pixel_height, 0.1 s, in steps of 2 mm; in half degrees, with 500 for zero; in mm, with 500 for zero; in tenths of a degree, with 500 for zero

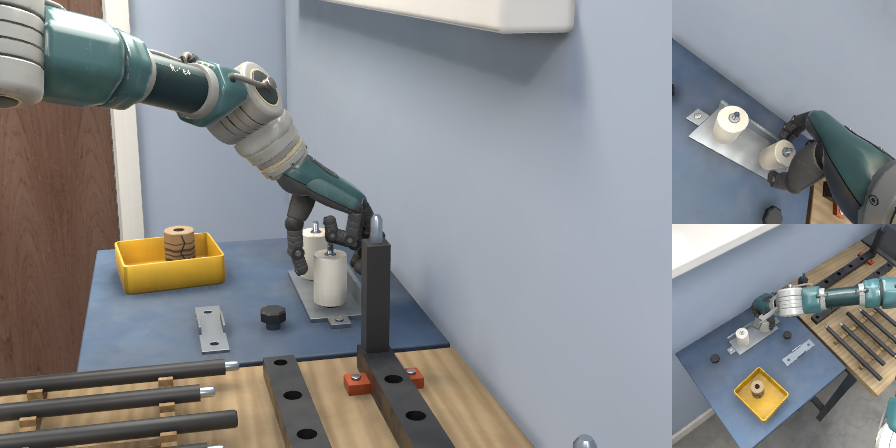R -7 337 966, -1 100 0, 98 1 22, 54, tips 15 12 124, 24 81 125, 6 81 125, -10 41 61, -21 40 56. Base. Camera 1197, 0 29 96, 100 0 0

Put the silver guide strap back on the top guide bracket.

R329261430500500500501t500499500i500500500m500500500r500498503l500500503 B500500500
